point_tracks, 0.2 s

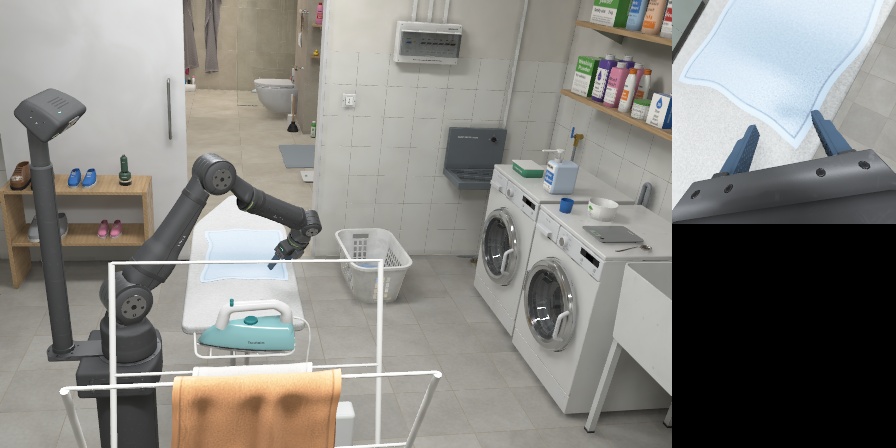R -197 134 2164, -49 61 62, 63 -25 74, 75. Camera 1928, 7 -92 -39
0: (294.2, 241.0, 2.089)
1: (269.1, 265.3, 2.129)
2: (288.0, 257.3, 2.199)

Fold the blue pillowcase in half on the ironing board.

0: (295.8, 249.3, 2.099)
1: (270.5, 273.2, 2.138)
2: (288.4, 264.1, 2.210)
